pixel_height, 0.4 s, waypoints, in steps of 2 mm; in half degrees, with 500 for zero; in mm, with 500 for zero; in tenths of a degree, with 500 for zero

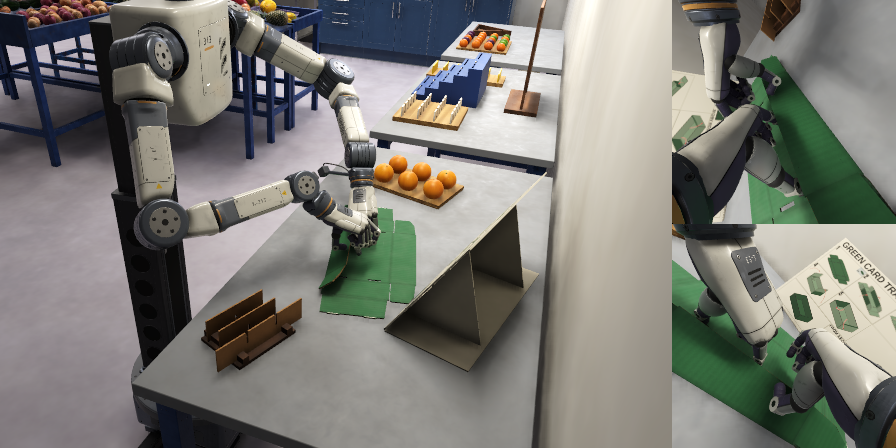R 80 734 1151, 19 98 0, 98 -19 -2, 28, tips 16 17 107, 16 76 108, 6 43 74, -10 40 66, -22 39 60. L 96 760 1239, 22 97 -5, 16 2 99, 71, tips 14 13 122, 16 -102 125, 6 -44 74, -10 -40 66, -22 -39 60. Base. Camera 1624, 2 50 87, 100 -4 0

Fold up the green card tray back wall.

R364238462500500499488t502503499i500498500m500500500r500500500l500500500 L360243425502500501485t505495501i503511503m500500500r499500500l501500500 B500500500
